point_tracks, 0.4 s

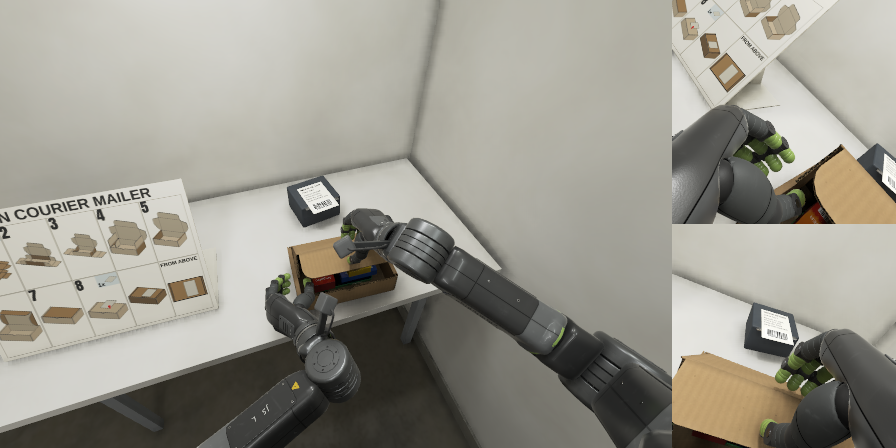R 27 45 641, -30 51 81, -15 -86 49, 37, tips 15 20 125, 21 73 125, 4 73 125, -13 74 121, -27 76 109. L -83 120 658, 12 -39 91, 99 9 -9, 26, tips 15 -26 124, 21 -67 125, 3 -67 125, -13 -68 122, -27 -70 109. Base. Head -7 46. Camera 661, 0 -70 -72
0: (372.3, 213.8, 0.544)
1: (351.1, 258.6, 0.627)
2: (346.2, 233.1, 0.655)
3: (0.015, 0.020, 0.125)
4: (0.021, 0.073, 0.125)
5: (0.004, 0.073, 0.125)
6: (-0.013, 0.074, 0.121)
7: (-0.027, 0.076, 0.109)
10: (278.6, 319.7, 0.549)
11: (306.1, 282.1, 0.656)
12: (284.2, 279.6, 0.660)
13: (0.015, -0.026, 0.124)
14: (0.021, -0.067, 0.125)
15: (0.003, -0.067, 0.125)
16: (-0.013, -0.068, 0.122)
17: (-0.027, -0.070, 0.109)
base: (0.000, 0.000, 0.000)
head: (-0.120, 0.798)

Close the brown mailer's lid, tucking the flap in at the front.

0: (371.9, 214.3, 0.543)
1: (350.7, 258.9, 0.626)
2: (345.8, 233.3, 0.654)
4: (0.021, 0.072, 0.125)
6: (-0.013, 0.073, 0.121)
7: (-0.027, 0.075, 0.109)
10: (230.3, 319.9, 0.530)
11: (273.1, 288.2, 0.637)
12: (254.0, 282.5, 0.644)
13: (0.016, -0.031, 0.124)
14: (0.021, -0.065, 0.125)
16: (-0.013, -0.067, 0.122)
17: (-0.027, -0.069, 0.109)
head: (-0.122, 0.798)
